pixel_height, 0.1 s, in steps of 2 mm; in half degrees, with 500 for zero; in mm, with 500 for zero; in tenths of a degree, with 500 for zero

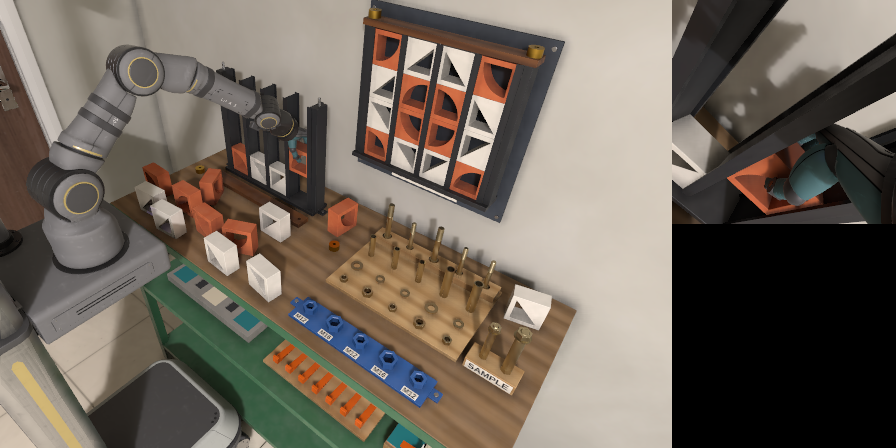R -66 647 1099, 13 99 3, 65 -10 75, 16, tips 13 23 103, 18 55 105, 4 48 105. Base. Camera 1599, 3 63 78, 100 -4 0

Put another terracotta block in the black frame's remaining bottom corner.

R302175445500500500485t501507498i500494499m500498499 B500500500
